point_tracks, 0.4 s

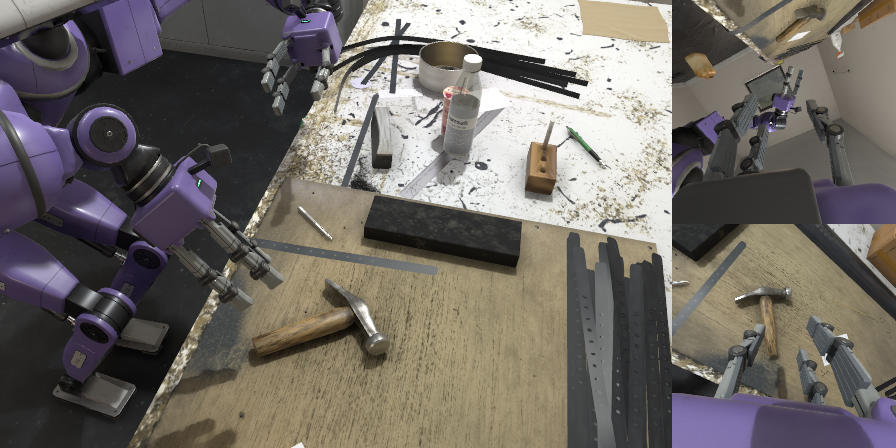R -108 61 772, 64 64 43, 5 52 -85, 56. L -69 -228 1007, -19 81 -55, 95 0 -32, 67. Camera 740, 0 -71 -70
0: (184.4, 210.1, 0.721)
1: (254.8, 253.1, 0.805)
2: (250.9, 287.1, 0.740)
10: (309.5, 44.6, 1.073)
11: (318.5, 88.0, 0.993)
12: (271.2, 91.7, 1.021)

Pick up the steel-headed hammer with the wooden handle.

0: (214.7, 226.8, 0.755)
1: (268.3, 273.5, 0.843)
2: (274.2, 302.2, 0.776)
10: (317.4, 39.2, 1.036)
11: (315.6, 95.2, 0.979)
12: (282.7, 98.0, 1.016)
